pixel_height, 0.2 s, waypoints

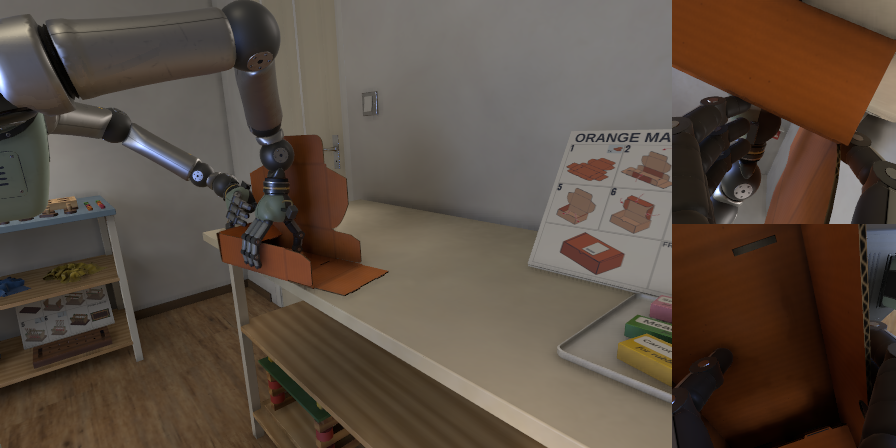R -163 299 918, -11 99 -9, -80 -14 -58, 94, tips 0 -55 144, 23 53 147, 0 56 147, -23 58 146. L -223 233 1067, 54 27 -80, 73 34 60, 74, tips 0 54 146, 23 -36 145, 0 -38 146, -23 -38 146. Base. Camera 326, -2 24 97, 100 7 0

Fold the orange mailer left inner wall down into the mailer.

R275258021497501503501t500500501i500500500m500499500r500495501 L257218086501500500485t500493501i500505500m500500500r500500500 B500500500
